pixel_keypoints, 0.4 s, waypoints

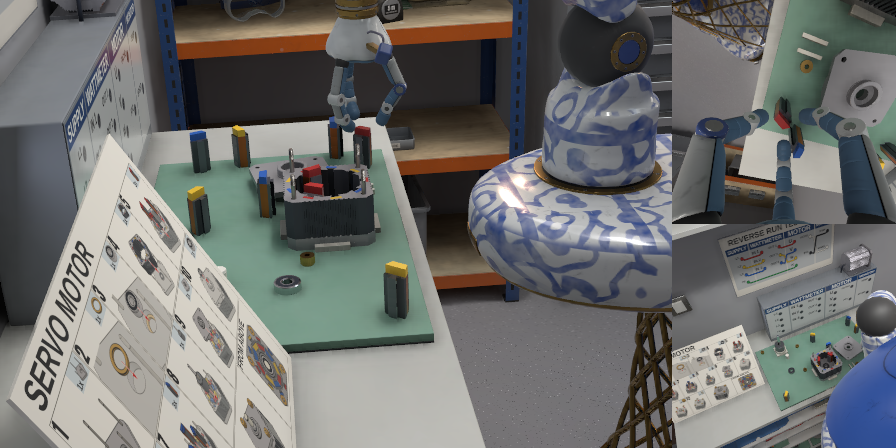R 36 -156 1462, 5 90 43, -99 -2 16, 41, tips 0 -28 146, 25 14 147, -25 14 147. Base. Camera 583, -5 -90 -43

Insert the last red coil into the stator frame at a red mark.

R522236506542355506507355505t500504500i494497500m505497500
